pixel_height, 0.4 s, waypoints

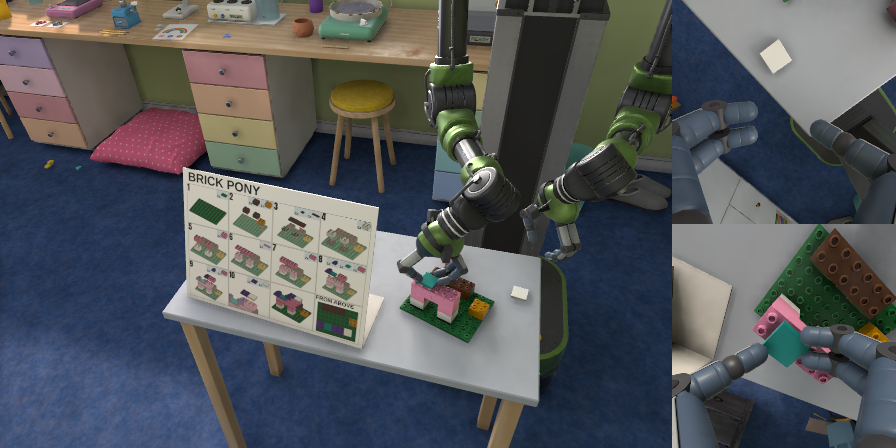R 149 761 709, -13 99 3, 98 13 15, 27, tips 0 -22 128, 12 22 131, -12 22 130. L 398 756 782, -11 99 -12, -42 6 90, 43, tips 0 31 129, 12 -29 131, -12 -29 131. Base. Camera 848, -3 65 76, 100 5 0

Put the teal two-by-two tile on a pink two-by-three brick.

R427283078500500502485t500505498i500495498m500496499 L541249093t500500500i500500500m500500500 B500500500
